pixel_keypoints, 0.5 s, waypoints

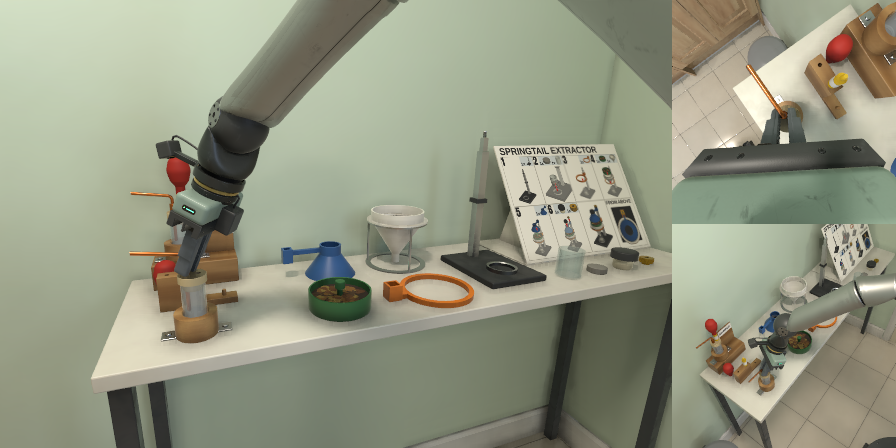R -220 60 565, -42 86 30, 18 -24 95, 11. Base. Camera 316, 1 -97 -25

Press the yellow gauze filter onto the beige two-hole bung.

R380448496345563486360548505 B500500500
